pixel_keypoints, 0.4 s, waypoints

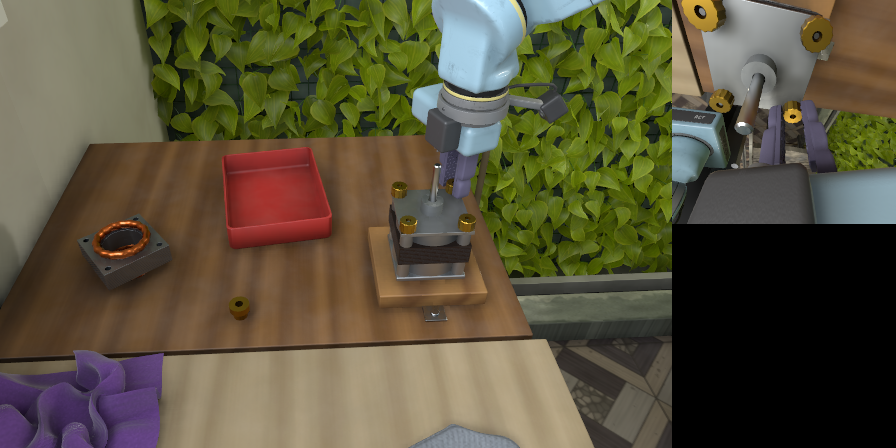R 136 -45 619, 0 77 63, -44 -57 69, 16. Camera 463, 1 -77 -63

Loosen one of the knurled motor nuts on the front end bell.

R641284507632435522614432488
